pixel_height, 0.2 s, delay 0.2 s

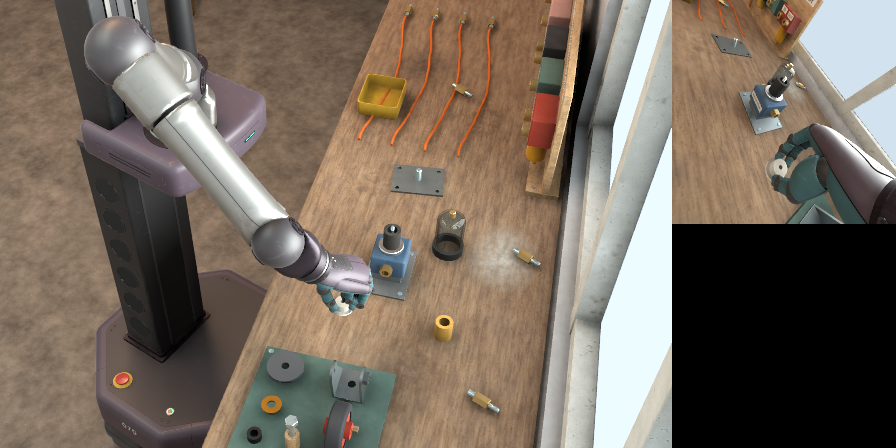R 20 1118 928, -1 100 1, 92 1 38, 16, tips 15 30 124, 24 63 126, 6 60 125, -10 43 56, -22 42 51. Base. Camera 1179, 1 71 70, 100 -1 0

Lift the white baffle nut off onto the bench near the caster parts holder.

R342318016499505499485t502510498i499492498m500498500r501500500l500500500 B500500500
